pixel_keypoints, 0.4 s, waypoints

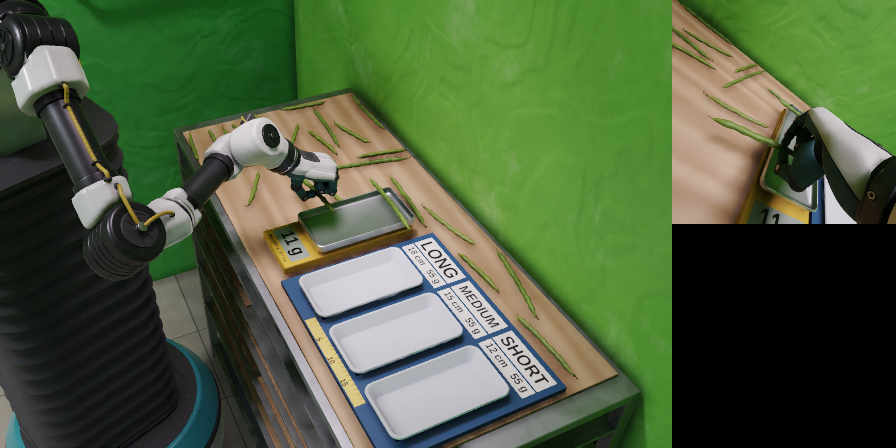R -34 -55 1428, 10 71 70, 89 -37 25, 0, tips 17 35 107, 19 55 108, 7 44 66, -10 41 60, -22 41 54. Base. Camera 966, 0 -76 -65

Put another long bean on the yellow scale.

R524398485529468488539463486t500503499i501497498m500500500r500500500l501499501 B500500500
